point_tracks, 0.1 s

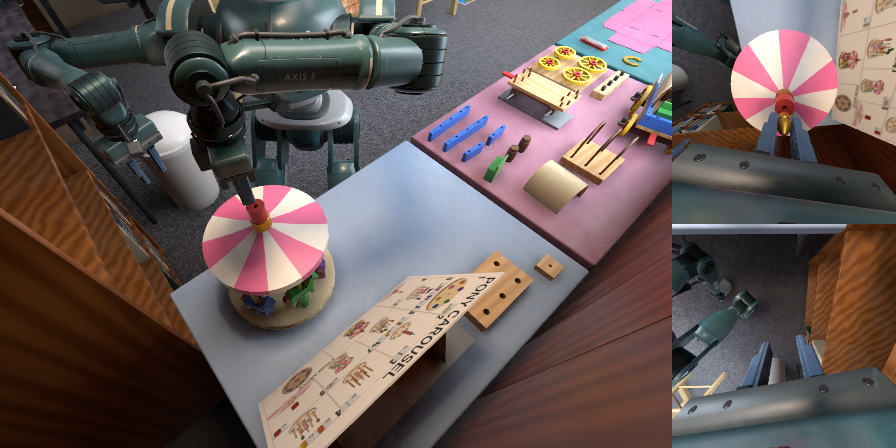R -419 -118 782, 5 55 83, -61 68 -41, 35. L -145 -52 547, 3 56 83, 35 77 -53, 18. Base. Camera 750, -3 -56 -83
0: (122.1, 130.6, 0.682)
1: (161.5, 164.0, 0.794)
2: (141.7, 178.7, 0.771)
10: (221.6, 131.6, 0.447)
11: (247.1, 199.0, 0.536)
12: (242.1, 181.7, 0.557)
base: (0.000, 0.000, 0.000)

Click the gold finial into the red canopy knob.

0: (122.2, 130.6, 0.682)
1: (161.6, 164.1, 0.793)
2: (141.8, 178.7, 0.771)
10: (226.5, 133.4, 0.452)
11: (249.7, 195.5, 0.546)
12: (247.1, 186.6, 0.557)
